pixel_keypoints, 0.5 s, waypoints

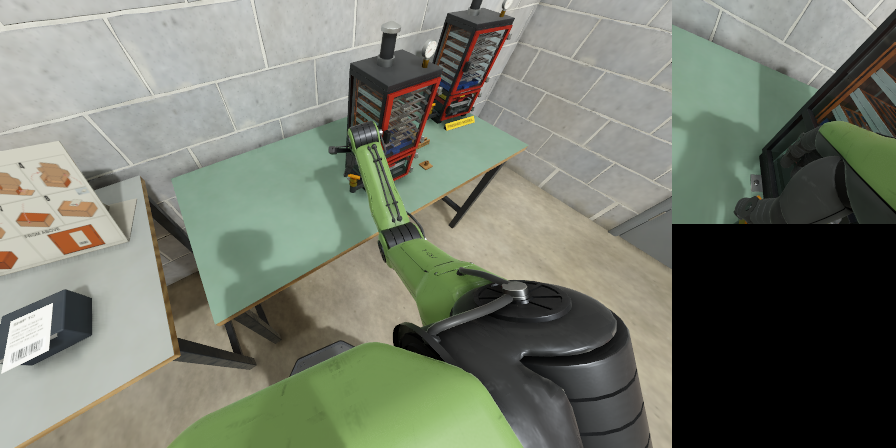R 64 -190 787, 4 58 81, 0 -81 58, 53, tips 46 29 123, 25 99 124, 6 95 128, -10 39 78. Base. Head -22 55. Camera 1389, 0 -57 -82

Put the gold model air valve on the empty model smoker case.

R518373499518426509517411491t514572453i501540478m499556478r494600526 B500500501
